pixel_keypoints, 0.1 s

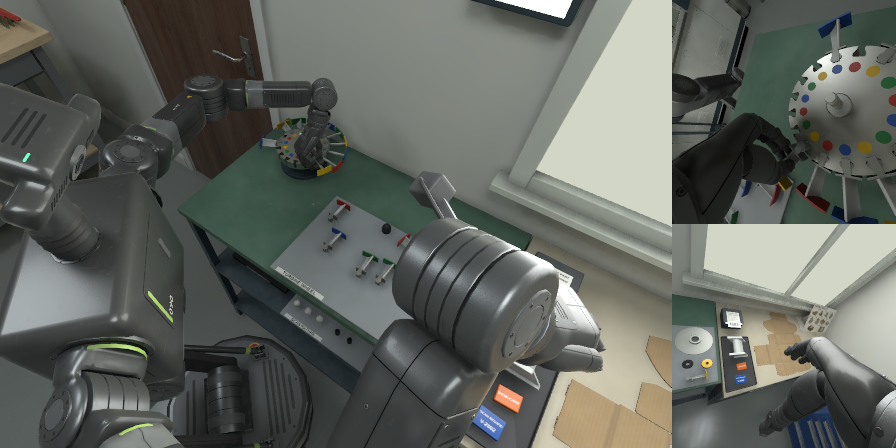R 181 124 406, 1 59 80, 98 -19 12, 96, tips 15 -12 123, 21 106 124, 4 106 125, -13 107 122, -28 104 102. L -59 -189 1191, 36 61 71, 88 -48 -3, 1, tips 15 -37 125, 23 -54 125, 6 -53 125, -10 -43 56, -22 -41 51. Base. Camera 943, -1 -59 -80

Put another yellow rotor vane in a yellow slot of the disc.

R722596500 L463363502482407502478410502t499485495i499506498m499510495r500500500l501500500 B500500500
